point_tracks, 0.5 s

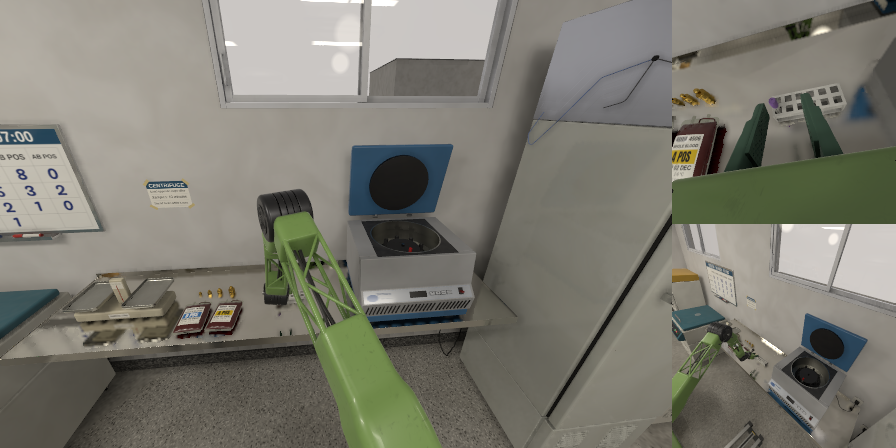R -270 307 1229, -15 13 98, 98 -7 16, 42. Base. Camera 951, 0 -90 -43
0: (278.3, 288.7, 1.111)
1: (273.5, 286.2, 1.224)
2: (286.4, 284.8, 1.234)
base: (0.000, 0.000, 0.000)

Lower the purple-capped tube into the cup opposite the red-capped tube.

0: (272.8, 295.7, 1.123)
1: (267.9, 292.7, 1.234)
2: (281.4, 290.9, 1.246)
